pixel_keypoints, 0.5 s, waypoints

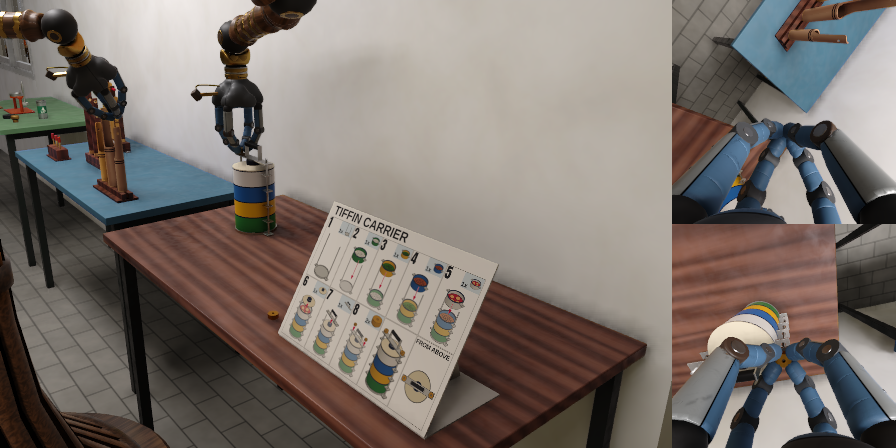R -258 -210 1667, 0 94 34, 32 -32 89, 14, tips 0 -18 177, 17 0 178, 0 17 178, -17 0 177. L -616 -311 1716, 18 59 79, -64 -54 55, 0, tips 0 10 178, 12 -1 180, -2 -9 179, -14 1 179. Base. Camera 581, 0 -94 -34

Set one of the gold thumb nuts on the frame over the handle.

R402316500399386495409380505t500490501i511500501m500511501r491500501 L258282500276329501281335499t500500499i499499500m500499500r501500500 B500500500
